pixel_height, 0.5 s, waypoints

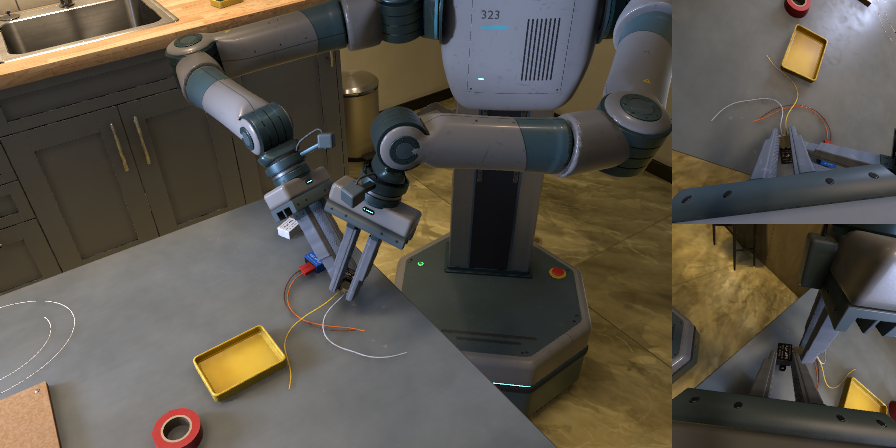R -37 640 726, 42 77 -49, -46 -28 -84, 27. L -34 634 677, -35 93 -11, -84 -26 48, 19. Camera 679, -5 60 80, 100 8 0

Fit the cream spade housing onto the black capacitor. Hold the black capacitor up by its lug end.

R338270043496504501474 L345283042504499498482
